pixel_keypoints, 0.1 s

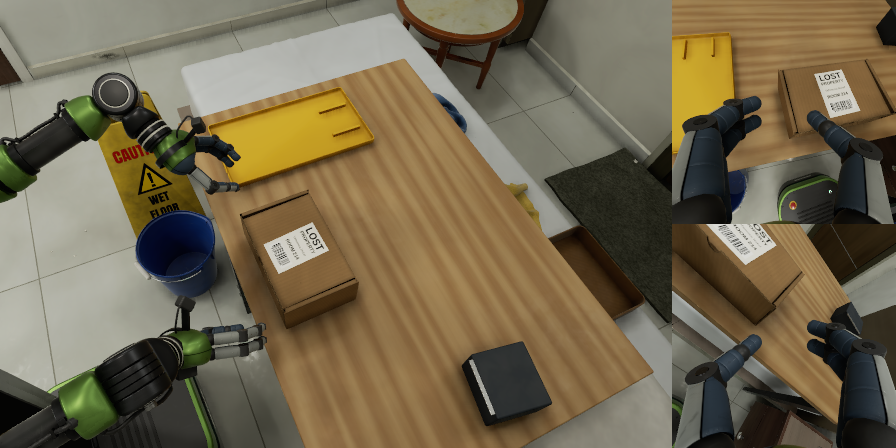R -156 190 836, 71 -6 70, 70 -3 -72, 50, tips 0 -34 145, 12 33 147, -12 33 146. L -209 -103 945, 71 26 66, 18 84 -52, 50, tips 0 35 146, 12 -33 147, -12 -33 147. Base. Camera 1775, 4 -53 -85

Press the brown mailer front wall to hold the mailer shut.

done
